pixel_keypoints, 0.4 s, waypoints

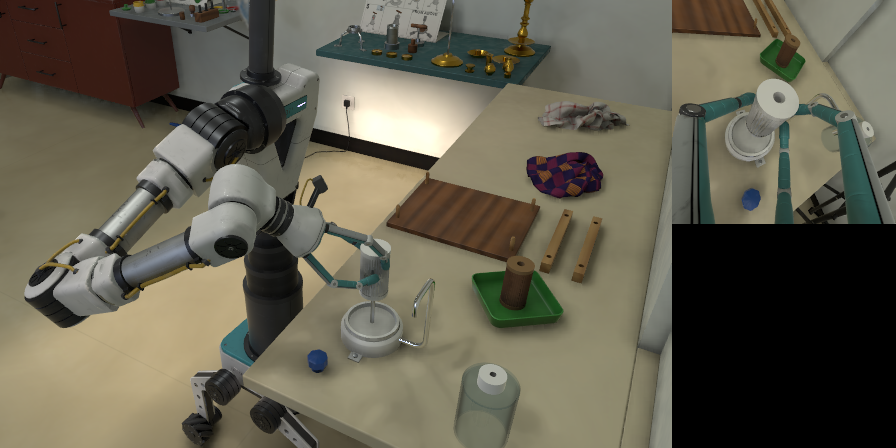R 72 78 1018, 76 41 50, 24 53 -81, 42, tips 0 -51 201, 13 8 200, -13 8 200. Camera 806, 0 -84 -55

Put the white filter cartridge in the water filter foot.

R487573539534596530542621543t500517499i496489497m504489497
